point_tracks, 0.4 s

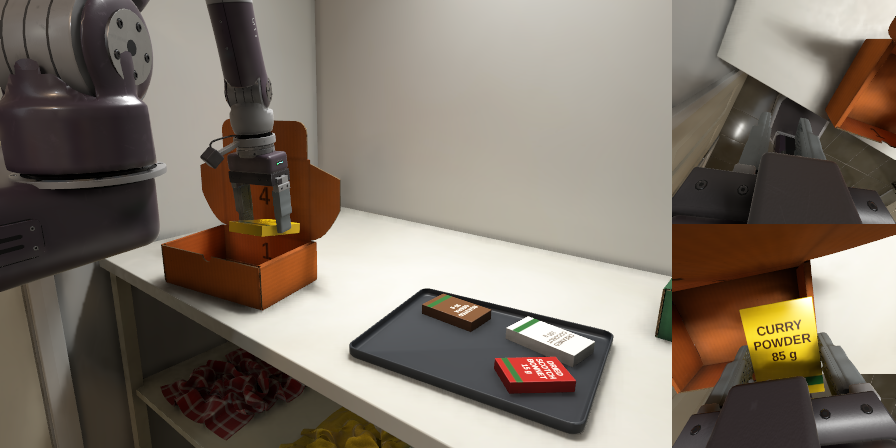R -126 -4 871, 7 94 32, 85 11 -52, 74. L -412 -83 982, 1 96 26, 92 9 -37, 31. Base. Camera 362, -1 -96 -27
0: (255.4, 153.2, 0.833)
1: (243.7, 217.7, 0.896)
2: (284.8, 223.6, 0.847)
10: (120.2, 119.7, 0.951)
11: (137.5, 182.1, 0.973)
12: (118.0, 180.5, 0.992)
base: (0.000, 0.000, 0.000)

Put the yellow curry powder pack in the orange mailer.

0: (203.1, 160.2, 0.883)
1: (203.2, 216.6, 0.961)
2: (237.8, 222.7, 0.912)
10: (120.2, 119.7, 0.951)
11: (137.5, 182.1, 0.973)
12: (117.9, 180.5, 0.992)
